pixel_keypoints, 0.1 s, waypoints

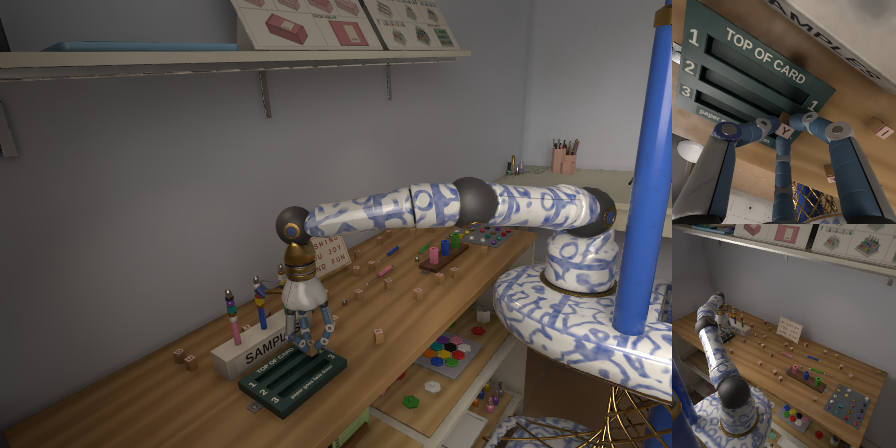R -53 244 837, 9 96 27, 67 -26 70, 15, tips 0 -14 145, 15 7 146, -14 7 146. Base. Camera 546, -9 -94 -32

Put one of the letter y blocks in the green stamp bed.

R467598502470681508477674496t500503499i488497495m511498495 B500500500
